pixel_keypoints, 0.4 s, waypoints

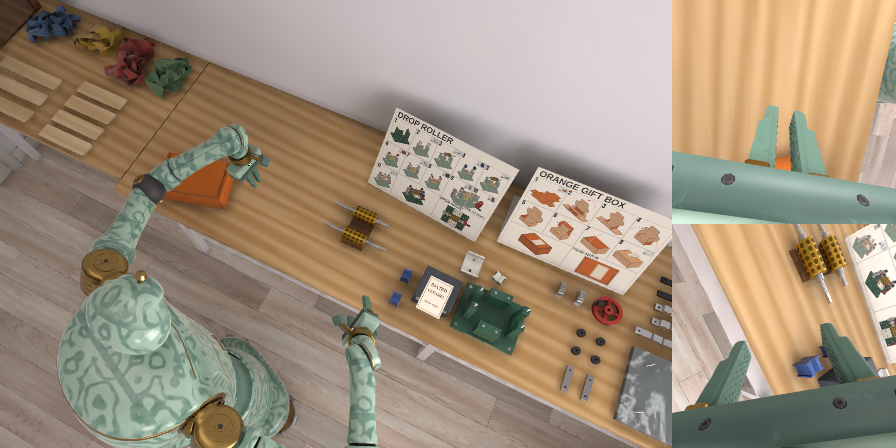R 64 244 1381, -1 -41 91, 52 -78 -35, 69. L -257 -136 1553, 19 50 85, -57 76 -32, 13. Base. Camera 1527, -2 -40 -92

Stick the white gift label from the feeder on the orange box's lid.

R554685492546654491559624485 L406401500 B500500500
